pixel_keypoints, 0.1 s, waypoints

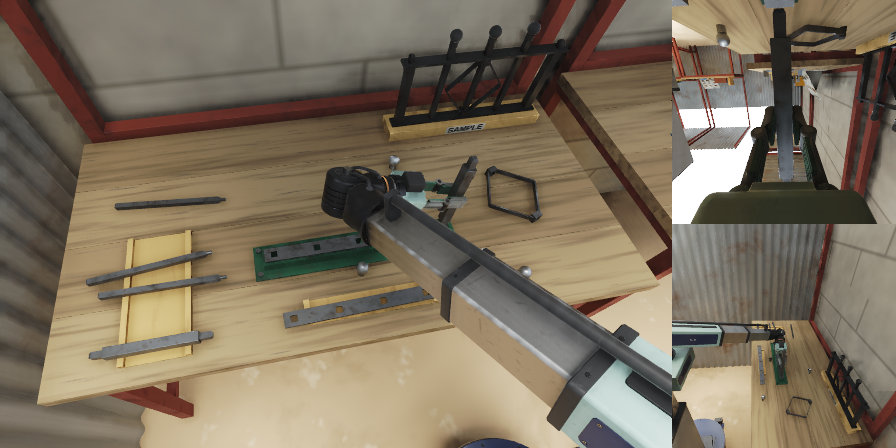R 226 -54 748, 94 0 34, -19 -84 51, 19. Base. Camera 761, 3 -52 -85

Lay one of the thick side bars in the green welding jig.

R560457507617466513614453500 B500500500
